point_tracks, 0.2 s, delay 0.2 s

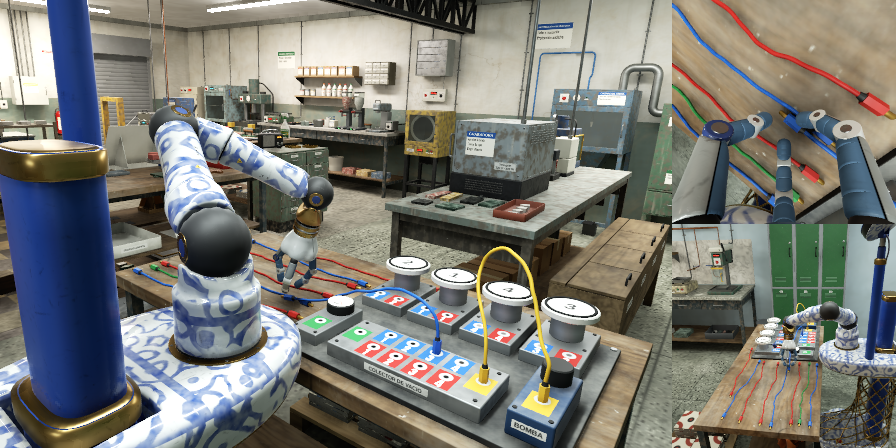R -116 143 1183, -30 84 45, 73 50 -46, 32, tips 0 -24 147, 21 12 146, -21 12 146. Base. Camera 1363, 3 -96 -26
0: (300.5, 241.0, 1.129)
1: (280.4, 275.5, 1.195)
2: (295.0, 287.4, 1.171)
3: (0.000, -0.024, 0.147)
4: (0.021, 0.012, 0.146)
5: (-0.021, 0.012, 0.146)
base: (0.000, 0.000, 0.000)

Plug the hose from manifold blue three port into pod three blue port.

0: (303.4, 241.4, 1.133)
1: (288.9, 281.0, 1.188)
2: (295.6, 285.8, 1.177)
3: (0.000, -0.007, 0.140)
4: (0.002, 0.001, 0.137)
5: (-0.002, 0.001, 0.137)
